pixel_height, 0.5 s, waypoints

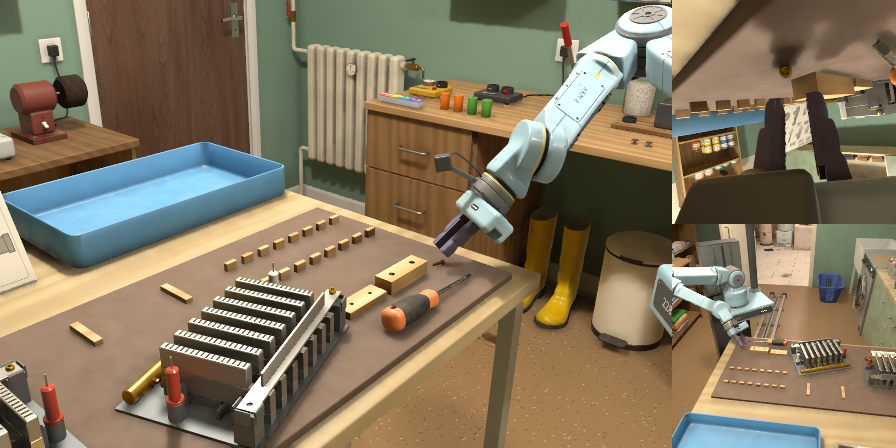R 168 428 925, -69 70 -17, 24 0 -97, 17. Base. Camera 476, 0 40 92, 100 -1 0

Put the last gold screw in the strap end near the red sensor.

R442254026500499500500 B500500500
